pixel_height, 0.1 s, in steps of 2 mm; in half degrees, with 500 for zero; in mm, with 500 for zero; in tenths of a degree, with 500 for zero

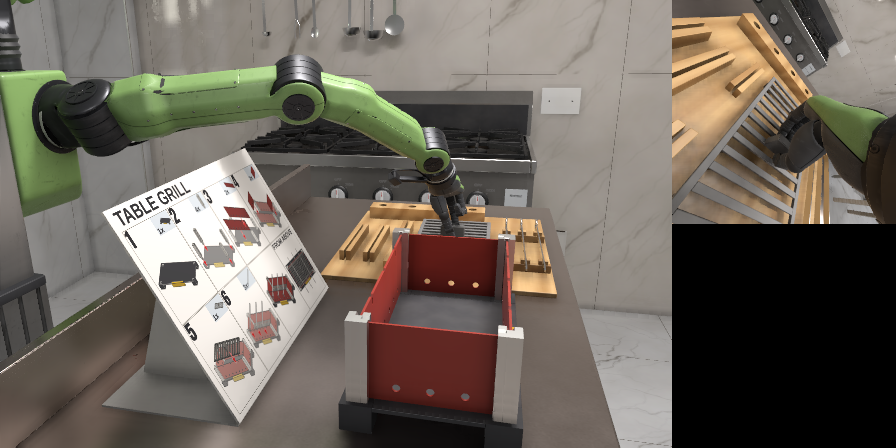R 238 392 1187, 27 96 -7, 25 0 97, 22, tips 15 28 124, 23 65 125, 7 65 125, -10 40 66. Base. Camera 1318, -1 30 95, 100 2 0

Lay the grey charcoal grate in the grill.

R451231463500500500498t500502500i500498500m500498500r500500500 B500500500
